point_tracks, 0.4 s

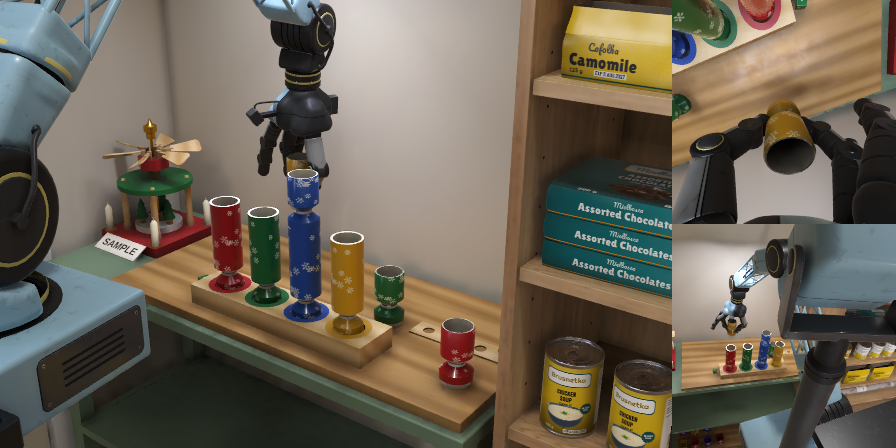R -60 -73 1564, -3 89 45, -47 -41 78, 28, tips 0 -27 175, 30 95 176, 0 24 178, -30 96 176. Camera 717, -1 -93 -38
0: (301.5, 116.9, 1.510)
1: (306.8, 186.7, 1.545)
2: (294.7, 176.6, 1.582)
3: (0.000, -0.027, 0.175)
4: (0.030, 0.095, 0.176)
5: (0.000, 0.024, 0.178)
6: (-0.030, 0.096, 0.176)

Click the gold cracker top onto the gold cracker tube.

0: (312.8, 80.9, 1.403)
1: (315.4, 155.5, 1.443)
2: (309.7, 148.3, 1.471)
3: (0.000, -0.019, 0.173)
5: (0.000, 0.009, 0.173)
